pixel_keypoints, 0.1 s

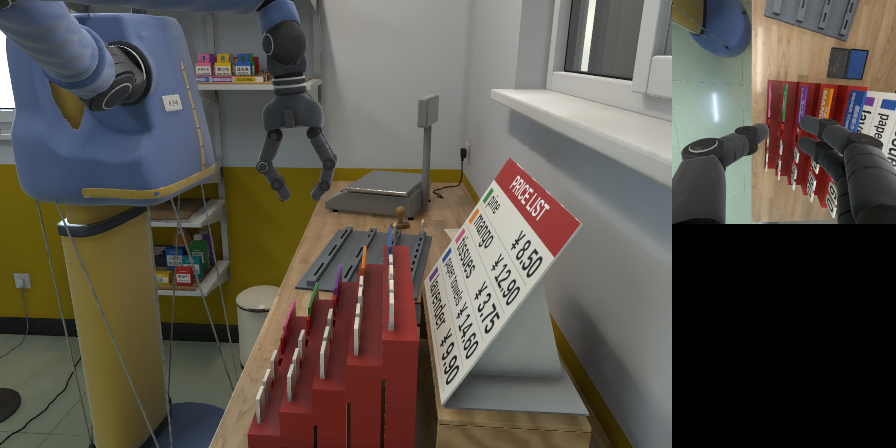R -67 -66 1054, 9 95 30, 99 -6 -9, 40, tips 0 -32 176, 15 30 178, -15 31 178. Base. Camera 586, -1 -95 -30

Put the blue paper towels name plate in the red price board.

done
